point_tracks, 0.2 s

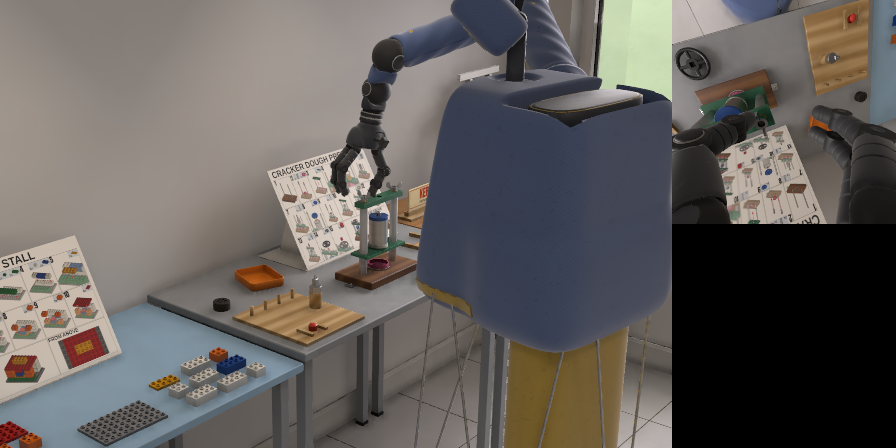R 57 -93 2804, -18 96 21, -85 -5 -52, 71, tips 0 -48 175, 15 46 176, -15 45 177. Base. Camera 1815, 0 -95 -32
0: (365.1, 143.2, 2.779)
1: (370.9, 188.8, 2.828)
2: (341.9, 186.5, 2.780)
3: (0.000, -0.048, 0.175)
4: (0.015, 0.046, 0.176)
5: (-0.015, 0.045, 0.177)
base: (0.000, 0.000, 0.000)

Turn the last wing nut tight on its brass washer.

0: (358.6, 145.0, 2.760)
1: (364.8, 190.7, 2.810)
2: (336.4, 189.2, 2.758)
4: (0.015, 0.046, 0.177)
5: (-0.015, 0.046, 0.177)
